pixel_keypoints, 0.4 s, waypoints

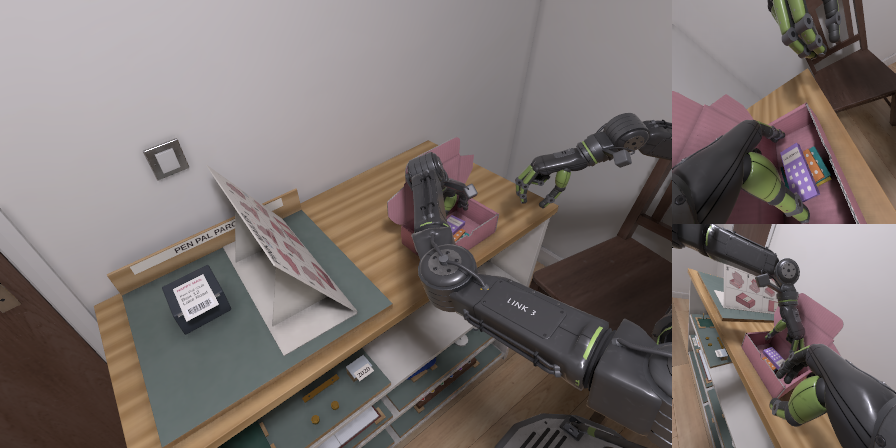R 472 -58 949, -18 81 55, -93 -32 17, 29, tips 15 25 125, 24 69 125, 7 69 125, -10 40 66, -21 39 59. L 301 -21 1041, 11 75 65, -70 53 -49, 96, tips 15 13 123, 23 -104 125, 6 -106 125, -10 -40 66, -22 -39 60. Base. Camera 785, -12 -75 -66

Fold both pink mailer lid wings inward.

R697353562677427526661415535t500500499i500500500m500500500r500500500l500500500 L611425463606503457613470466t500484502i500515500m500517500r500500499l500499499 B500500500
